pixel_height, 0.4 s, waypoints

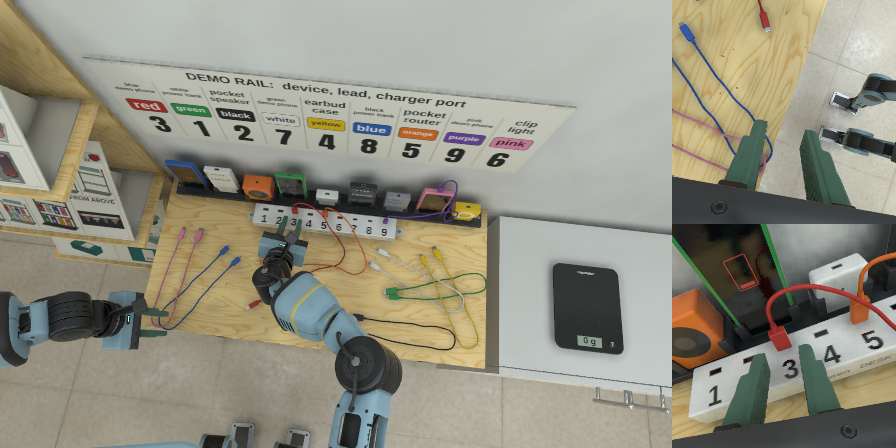R -115 1062 337, 15 51 85, 97 9 -22, 27. L -384 965 76, 41 91 1, 2 0 -100, 30. Base. Camera 1123, 0 95 30, 100 0 0

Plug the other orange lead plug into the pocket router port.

R287236072478540541500 L160322158 B500500500
